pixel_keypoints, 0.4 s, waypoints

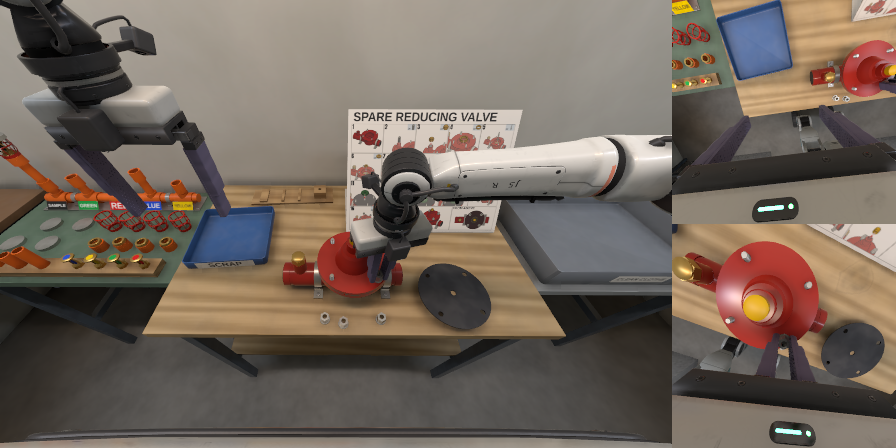R 92 111 493, 0 67 74, 97 -17 16, 18. L -250 -28 358, 0 67 74, 100 1 0, 128. Base. Head 0 48. Camera 565, 0 -67 -74

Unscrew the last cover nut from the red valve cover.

R550524497539579492543569503 L292363497
